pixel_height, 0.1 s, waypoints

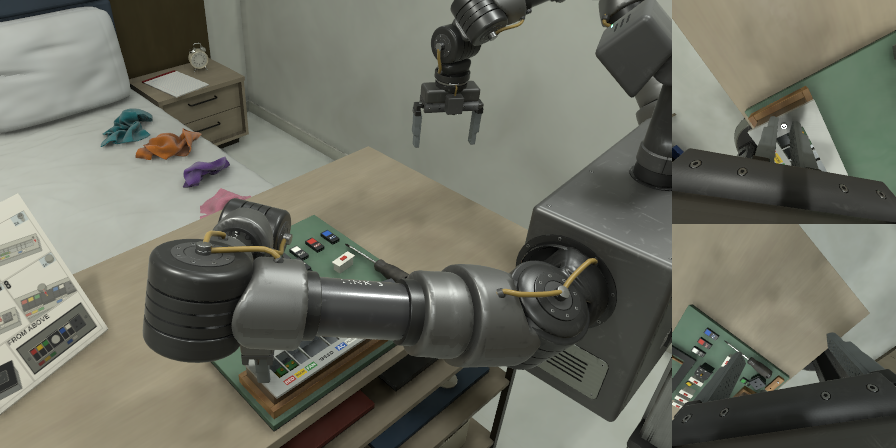R 231 597 1134, 0 100 0, 99 0 12, 110. L -116 771 659, 0 100 0, 0 0 100, 17. Base. Camera 848, 0 59 81, 100 0 0

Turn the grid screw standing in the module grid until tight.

R443138251500499501500 L264368077500401500499 B501500500
